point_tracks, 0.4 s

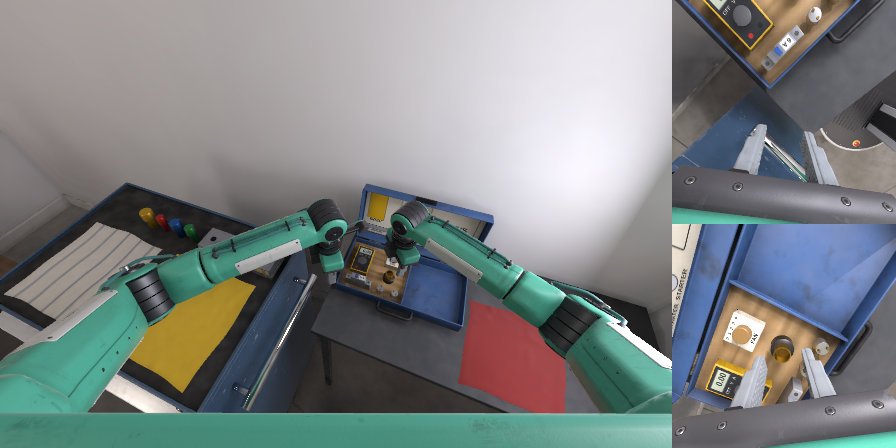R 180 123 850, 1 65 76, 27 73 -63, 40. L -18 127 762, 1 65 76, 26 74 -63, 40. Base. Head 0 49. Camera 829, 0 -65 -76
0: (402.6, 240.1, 0.758)
1: (391.7, 256.4, 0.869)
2: (400.0, 273.1, 0.831)
10: (327.0, 244.1, 0.670)
11: (331.1, 280.6, 0.743)
12: (325.7, 261.6, 0.781)
base: (0.000, 0.000, 0.000)
head: (0.002, 0.860)

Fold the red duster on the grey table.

0: (402.1, 239.9, 0.758)
1: (391.3, 256.2, 0.868)
2: (399.5, 273.0, 0.831)
10: (326.5, 244.1, 0.670)
11: (330.7, 280.6, 0.743)
12: (325.2, 261.6, 0.781)
base: (-0.001, -0.011, -0.079)
head: (0.004, 0.859)
